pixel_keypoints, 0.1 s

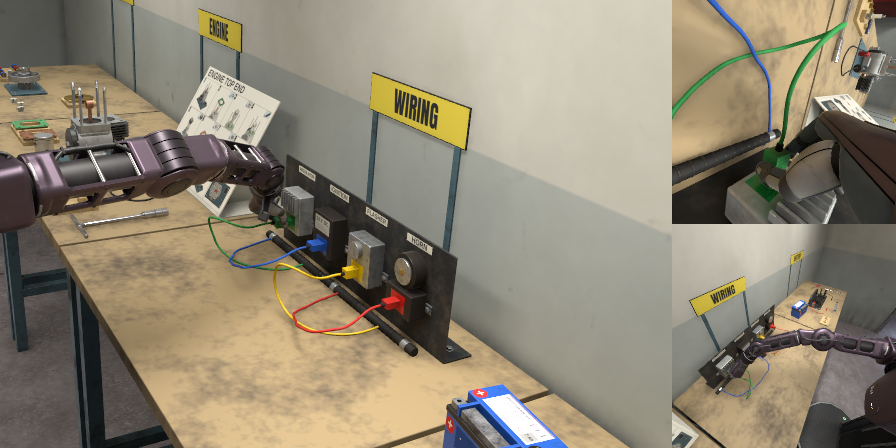R -108 -11 1636, 59 44 68, -76 3 64, 2, tips 28 32 101, 12 56 106, 5 38 53, -9 36 47, -18 35 42. Base. Camera 1468, 6 -93 -37

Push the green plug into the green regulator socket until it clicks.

R408452499450490501445490499t494512496i503482494m500500500r500499500l500500500 B500500500
